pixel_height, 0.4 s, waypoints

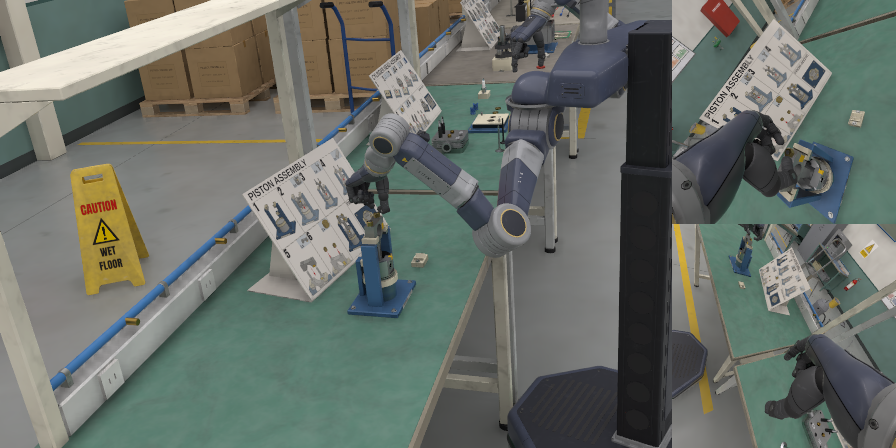R 495 522 2229, 0 100 0, -93 0 -38, 49, tips 15 3 125, 15 90 125, 6 44 74, -10 40 66, -22 39 60. L 4 662 1595, 0 100 0, 52 0 -86, 10, tips 18 -29 107, 18 -65 108, 6 -44 73, -10 -41 62, -22 -39 57. Base. Camera 874, -5 39 92, 99 13 0

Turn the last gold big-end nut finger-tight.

R527064353500500500501t500500500i500500500m500500500r500499499l501500499 L375210216500501500501t500500500i500500500m500500501r500500503l501500501 B500500500
